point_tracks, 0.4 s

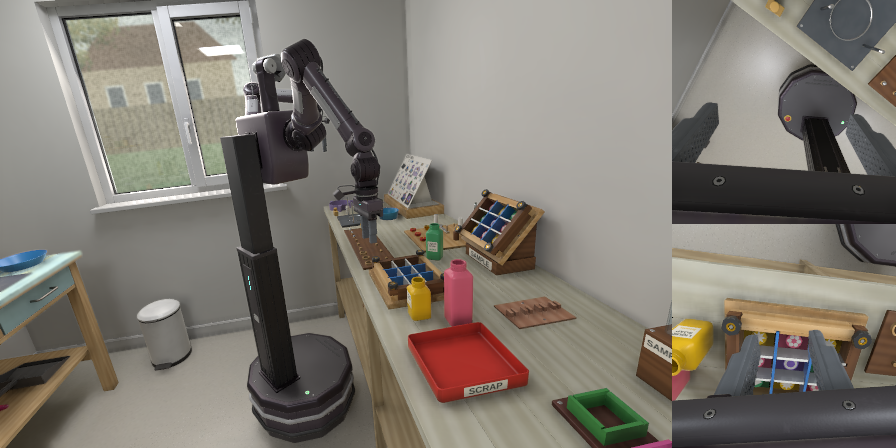R 102 39 1031, 9 95 29, -34 -25 91, 41. L -97 -407 1839, 10 95 30, 62 17 -76, 110. Base. Camera 552, -10 -95 -30
0: (365.9, 197.4, 0.995)
1: (372.8, 238.6, 1.003)
2: (364.2, 232.9, 1.058)
10: (314.6, 125.7, 1.804)
11: (324.3, 148.5, 1.790)
12: (310.5, 148.4, 1.889)
base: (0.000, 0.000, 0.000)

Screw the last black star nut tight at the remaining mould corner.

0: (364.5, 196.8, 0.996)
1: (371.5, 237.9, 1.003)
2: (363.0, 232.3, 1.059)
10: (314.4, 125.6, 1.803)
11: (324.1, 148.4, 1.788)
12: (310.3, 148.3, 1.888)
